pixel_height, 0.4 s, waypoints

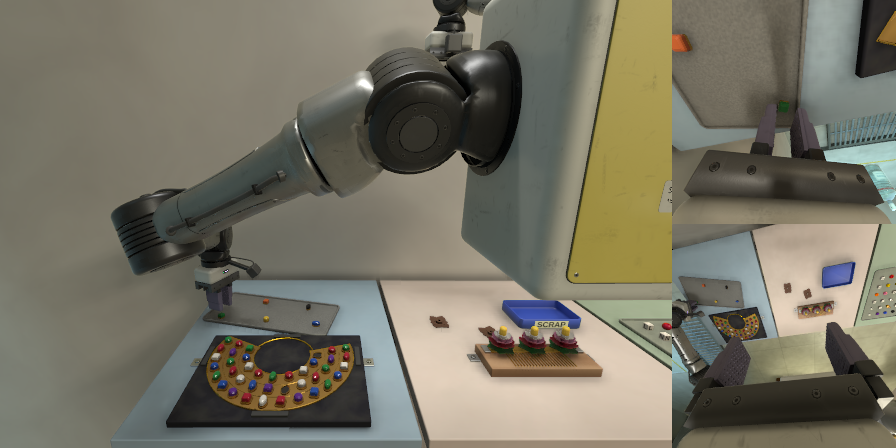R 254 -113 871, 0 100 0, 100 0 2, 94. L -285 409 789, 1 100 0, -43 1 -90, 21. Camera 456, 0 25 97, 100 -1 0

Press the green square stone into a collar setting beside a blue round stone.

R444082569 L219305036500500501500
